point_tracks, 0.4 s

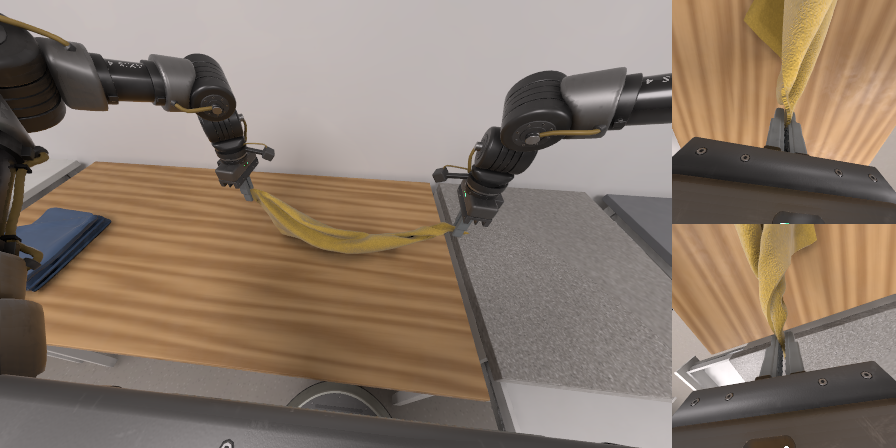R 296 14 545, 0 69 73, 24 -71 67, 6. L -244 -80 632, 0 65 76, -22 74 -64, 3. Base. Head 5 48. Camera 738, 0 -67 -74
0: (479.9, 189.6, 0.458)
1: (457.4, 232.7, 0.536)
2: (456.0, 224.9, 0.554)
10: (234.1, 157.3, 0.542)
11: (246.8, 197.2, 0.625)
12: (250.6, 191.9, 0.640)
base: (0.000, 0.000, 0.000)
head: (0.088, 0.838)

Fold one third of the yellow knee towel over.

0: (482.7, 226.1, 0.453)
1: (460.5, 267.2, 0.525)
2: (459.0, 258.5, 0.544)
10: (235.6, 186.1, 0.538)
11: (247.9, 222.6, 0.621)
12: (251.6, 217.6, 0.634)
head: (0.091, 0.837)
